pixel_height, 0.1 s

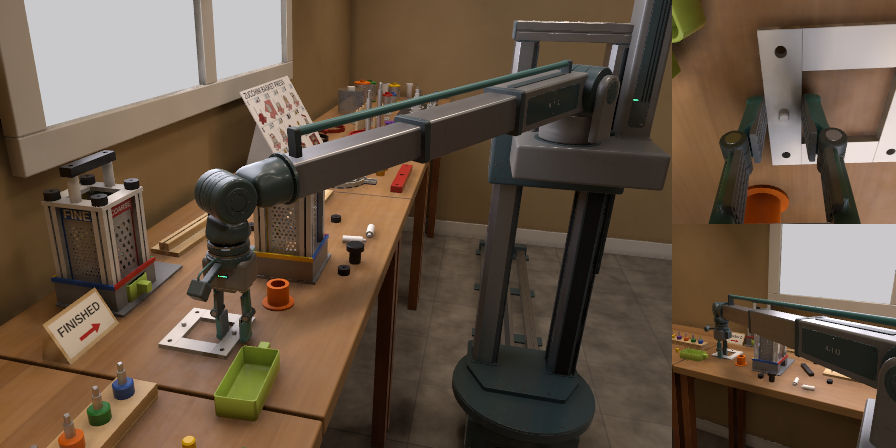R -157 492 766, 0 100 0, -97 0 26, 27. Base. Camera 508, 1 37 93, 100 -2 0

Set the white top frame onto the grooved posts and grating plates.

R233329016500500500487
